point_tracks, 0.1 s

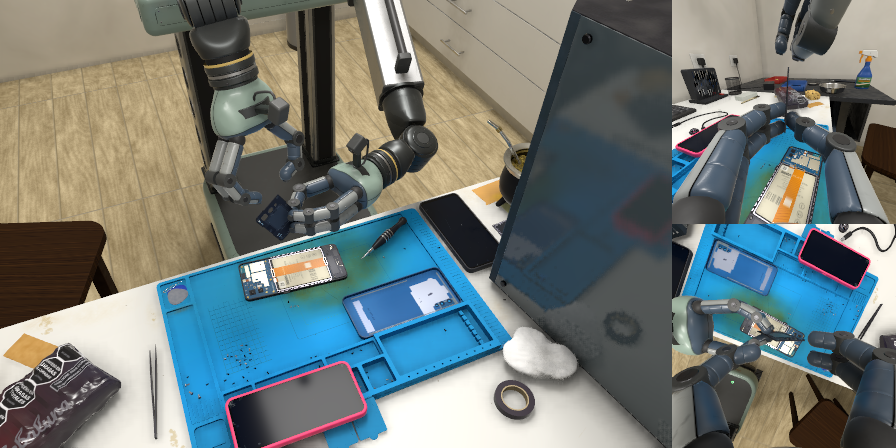R -86 -43 710, 22 85 48, -67 49 -56, 46, tips 0 -32 130, 12 31 131, -12 31 131. L -56 -9 763, -75 46 -47, -66 -47 59, 0, tips 0 9 145, 12 -5 147, -12 -5 146. Camera 660, 0 -71 -71
0: (241.6, 102.8, 0.653)
1: (287.3, 178.9, 0.729)
2: (250.3, 201.8, 0.692)
3: (0.000, -0.032, 0.130)
4: (0.012, 0.031, 0.131)
5: (-0.012, 0.031, 0.131)
10: (357.5, 180.4, 0.820)
11: (291.1, 213.1, 0.769)
12: (299.8, 219.6, 0.758)
13: (0.000, 0.009, 0.145)
14: (0.012, -0.005, 0.147)
15: (-0.012, -0.005, 0.146)

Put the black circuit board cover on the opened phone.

0: (254.8, 103.5, 0.649)
1: (295.2, 185.5, 0.719)
2: (251.3, 202.5, 0.689)
4: (0.012, 0.031, 0.130)
10: (357.5, 180.7, 0.820)
11: (291.5, 210.8, 0.764)
12: (299.4, 222.3, 0.762)
13: (0.000, 0.000, 0.141)
14: (0.012, 0.003, 0.143)
15: (-0.012, 0.002, 0.143)
